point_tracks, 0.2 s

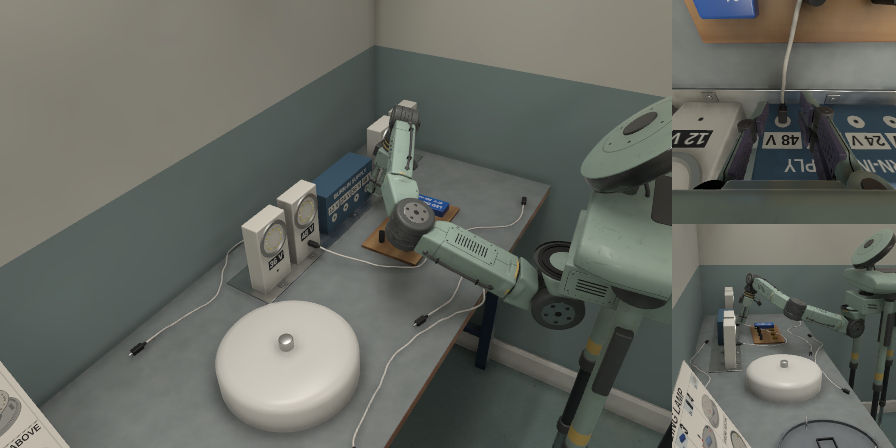R 129 -117 1650, -22 67 71, -55 52 -65, 39. Base. Camera 976, -4 -80 -60
0: (389.5, 153.9, 1.565)
1: (382.8, 179.5, 1.670)
2: (373.0, 188.8, 1.631)
base: (0.000, 0.000, 0.000)

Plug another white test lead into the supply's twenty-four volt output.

0: (398.4, 155.0, 1.525)
1: (390.5, 181.4, 1.629)
2: (381.6, 191.3, 1.589)
